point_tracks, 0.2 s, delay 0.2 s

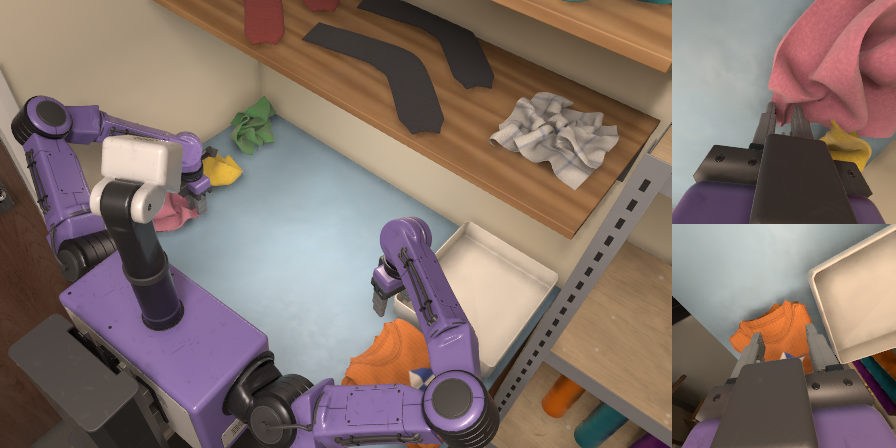R 119 162 1201, -4 65 76, 84 -39 38, 60. L -377 -49 1559, -5 64 77, -76 -52 39, 24. Base. Camera 1189, 4 -64 -76
0: (398.8, 266.7, 1.110)
1: (376.2, 309.0, 1.186)
2: (406.8, 292.1, 1.216)
10: (190.0, 173.8, 1.467)
11: (191.1, 200.8, 1.567)
12: (201.9, 209.1, 1.550)
base: (0.000, 0.000, 0.000)

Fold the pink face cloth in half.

0: (398.6, 266.3, 1.110)
1: (376.0, 308.6, 1.187)
2: (406.6, 291.7, 1.217)
10: (188.0, 173.1, 1.472)
11: (190.5, 201.1, 1.571)
12: (198.8, 207.5, 1.557)
